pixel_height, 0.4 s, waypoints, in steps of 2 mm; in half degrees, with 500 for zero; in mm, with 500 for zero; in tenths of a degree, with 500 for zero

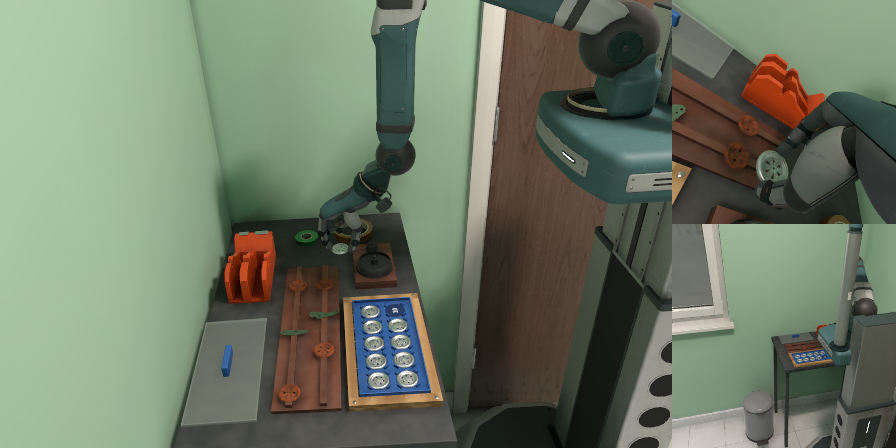R -30 623 962, -2 100 0, -97 -2 23, 20, tips 15 21 124, 15 68 126, 7 44 66. Base. Camera 1550, -3 51 86, 100 6 0

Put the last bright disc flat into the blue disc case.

R369257467500485499485t500506499i501494499m500500500 B500500500
